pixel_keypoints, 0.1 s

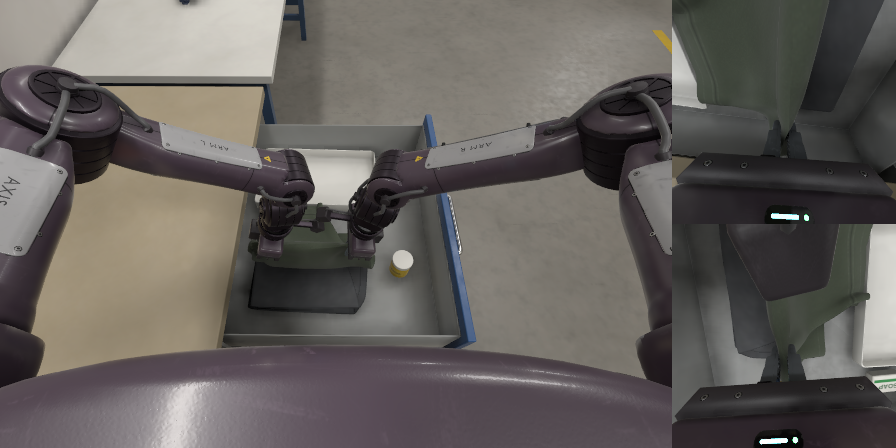R 33 58 757, -19 44 88, 0 -90 45, 9. L -167 56 759, -34 42 85, -1 90 -44, 8. Base. Head 0 60. Camera 831, 0 -49 -87

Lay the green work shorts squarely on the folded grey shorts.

R527515504513551507513538502 L439516506428549508429537503 B500500500 E499500
